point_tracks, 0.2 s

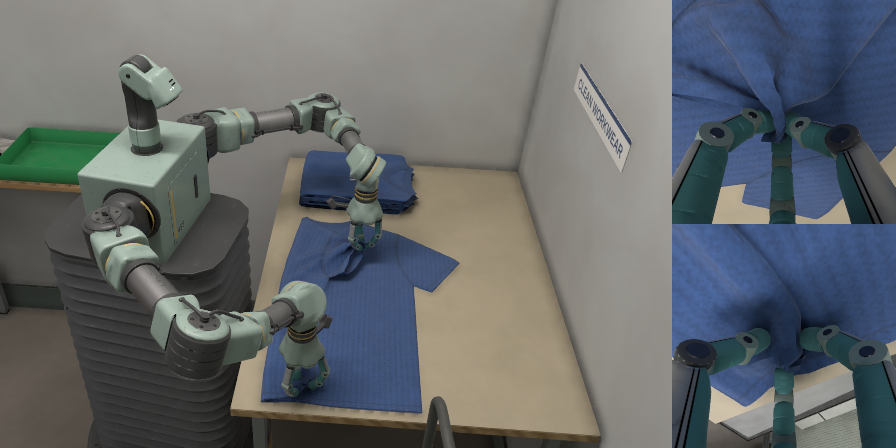R -75 346 1428, -4 81 58, 44 53 -72, 30, tips 0 -22 147, 20 11 147, -21 12 147. L 71 53 1770, -3 81 59, -28 -57 77, 4, tips 0 6 147, 10 -8 147, -8 -7 147. Base. Camera 1936, 4 -81 -58
0: (301.1, 342.9, 1.359)
1: (296.1, 373.8, 1.446)
2: (305.4, 390.0, 1.410)
3: (0.000, -0.022, 0.147)
4: (0.020, 0.011, 0.147)
5: (-0.021, 0.012, 0.147)
10: (364.0, 205.9, 1.700)
11: (360.0, 240.0, 1.779)
12: (362.7, 245.2, 1.761)
13: (0.000, 0.006, 0.147)
14: (0.010, -0.008, 0.147)
15: (-0.008, -0.007, 0.147)
base: (0.000, 0.000, 0.000)

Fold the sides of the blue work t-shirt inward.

0: (301.1, 343.0, 1.359)
1: (296.9, 375.3, 1.443)
2: (304.5, 388.6, 1.414)
3: (0.000, -0.017, 0.147)
4: (0.015, 0.008, 0.147)
5: (-0.017, 0.010, 0.147)
10: (364.0, 205.9, 1.700)
11: (358.3, 236.8, 1.791)
12: (364.4, 248.5, 1.750)
13: (0.000, -0.023, 0.127)
14: (-0.021, 0.013, 0.119)
15: (0.023, 0.013, 0.119)
